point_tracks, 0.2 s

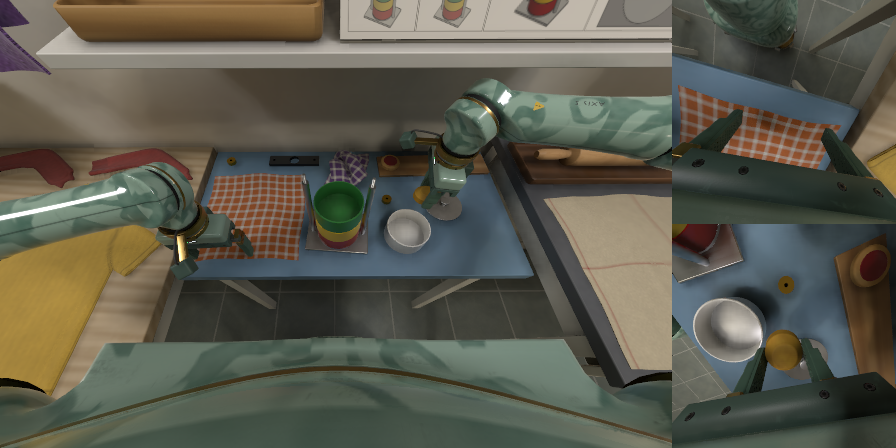R 211 -70 520, 0 44 90, 13 -89 44, 48. L -251 61 491, 0 49 87, -100 5 -3, 110. Base. Camera 505, 0 -48 -88
0: (450.0, 156.0, 0.413)
1: (426.7, 205.1, 0.505)
2: (425.4, 181.0, 0.535)
10: (189.6, 224.6, 0.386)
11: (190.4, 252.5, 0.489)
12: (250.5, 249.4, 0.492)
base: (0.000, 0.000, 0.000)

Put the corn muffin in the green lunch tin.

0: (450.9, 163.4, 0.376)
1: (425.4, 215.7, 0.467)
2: (425.1, 190.2, 0.497)
10: (189.5, 224.6, 0.386)
11: (190.4, 252.5, 0.489)
12: (250.5, 249.4, 0.492)
base: (0.000, 0.000, 0.001)
